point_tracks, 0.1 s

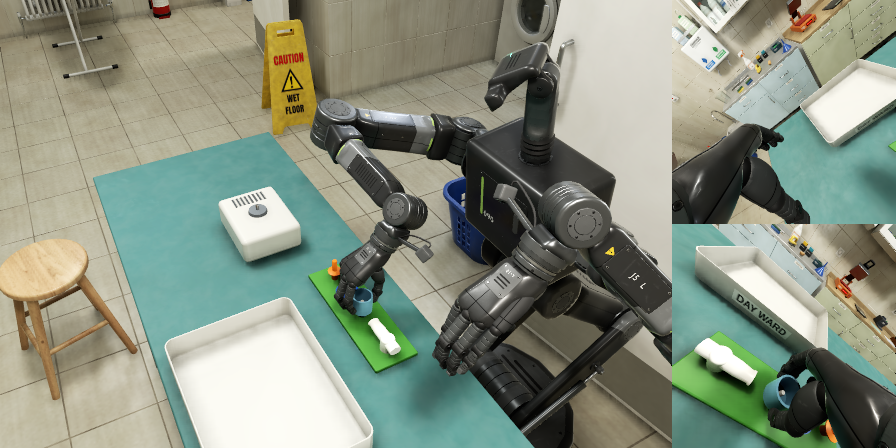R 55 166 1254, 1 78 63, -89 30 -35, 40, tips 15 18 124, 24 73 125, 7 73 125, -10 40 66, -21 39 59. L 196 161 829, 1 77 63, 89 -29 34, 96, tips 15 12 123, 21 -106 124, 4 -106 125, -13 -107 122, -28 -104 102. Base. Camera 966, -1 -78 -63
0: (361.7, 259.4, 1.179)
1: (373.0, 296.3, 1.265)
2: (348.5, 306.0, 1.244)
3: (0.015, 0.018, 0.124)
4: (0.024, 0.073, 0.125)
5: (0.007, 0.073, 0.125)
6: (-0.010, 0.040, 0.066)
7: (-0.021, 0.039, 0.059)
10: (487.7, 276.8, 0.753)
11: (507.6, 323.6, 0.848)
12: (440.4, 353.4, 0.809)
13: (0.015, 0.012, 0.123)
14: (0.021, -0.106, 0.124)
15: (0.004, -0.106, 0.125)
16: (-0.013, -0.107, 0.122)
17: (-0.028, -0.104, 0.102)
base: (0.000, 0.000, 0.000)

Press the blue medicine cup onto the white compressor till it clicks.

0: (361.5, 258.4, 1.177)
1: (369.6, 296.7, 1.260)
2: (351.6, 303.8, 1.244)
3: (0.016, 0.028, 0.123)
4: (0.023, 0.067, 0.124)
5: (0.006, 0.069, 0.124)
6: (-0.010, 0.040, 0.063)
7: (-0.020, 0.039, 0.056)
10: (487.8, 276.7, 0.753)
11: (507.7, 323.6, 0.848)
12: (440.5, 353.4, 0.809)
